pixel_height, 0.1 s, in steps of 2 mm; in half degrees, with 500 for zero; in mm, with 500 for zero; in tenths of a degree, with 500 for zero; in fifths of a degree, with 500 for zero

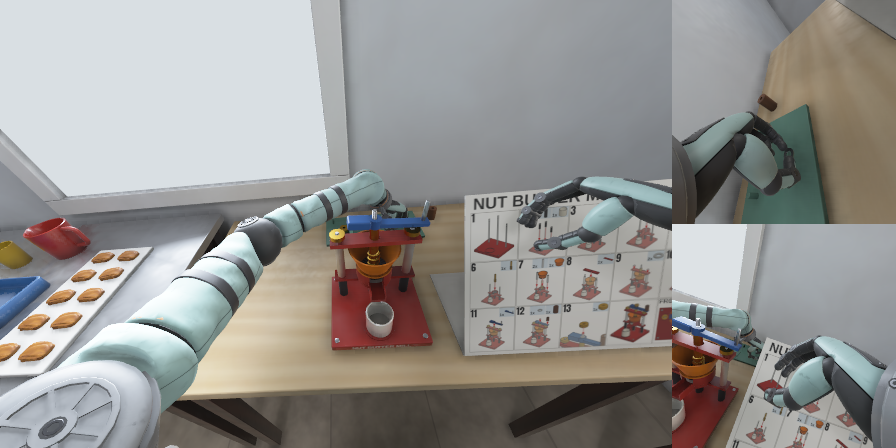R 245 215 222, -46 86 23, 15 -18 97, 26, tips 13 20 105, 20 59 105, 6 59 105. L 140 458 526, 0 100 0, -86 0 -51, 4, tips 15 -27 91, 15 -50 92, 5 -37 55. Base. Head 28 29. Camera 1323, -6 63 78, 100 9 0

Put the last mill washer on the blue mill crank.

R537230554500500500499t500500500m500499500 L394227435500500500496t500496498i500504498m500500500 B500500500 E500500
